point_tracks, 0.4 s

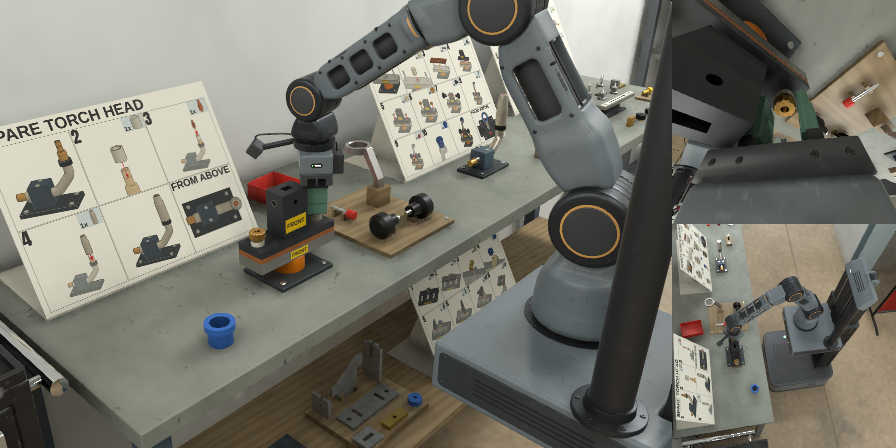R -37 -38 1212, -1 89 45, -10 -45 89, 31. Base. Camera 616, 1 -89 -45
0: (313.5, 134.9, 1.158)
1: (314.8, 207.3, 1.189)
2: (312.8, 194.9, 1.234)
base: (0.000, 0.000, 0.000)

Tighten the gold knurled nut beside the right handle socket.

0: (313.0, 134.6, 1.157)
1: (325.9, 204.2, 1.199)
2: (301.7, 197.3, 1.223)
